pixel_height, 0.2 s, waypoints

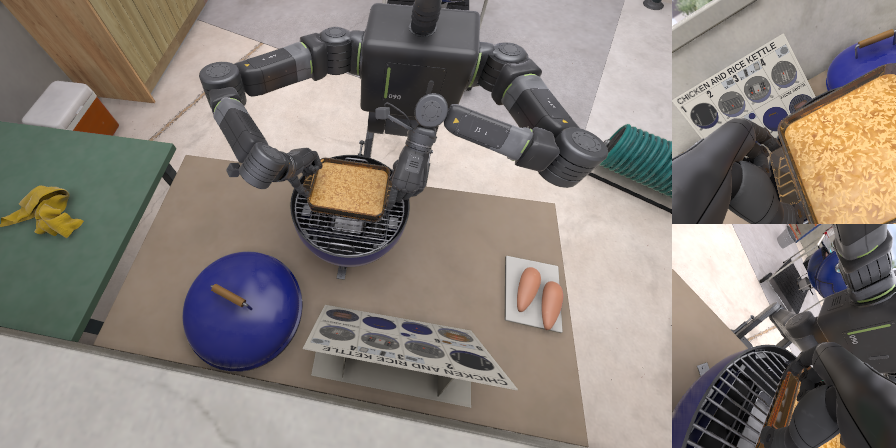R -92 711 490, 33 94 -7, 19 0 98, 39, tips 15 10 124, 15 84 125, 7 44 67, -10 42 59, -21 40 54. L 118 712 448, -20 98 4, 19 0 98, 39, tips 15 -10 124, 15 -84 125, 6 -44 68, -10 -42 60, -22 -41 54. Base. Camera 973, -3 89 45, 100 3 0

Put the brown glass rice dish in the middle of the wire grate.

R308181259500499500485t500507500i500493500m500501498r499500499l500501498 L390193258500499500485t500493500i500505500m500500500r500500500l500500500 B500500500
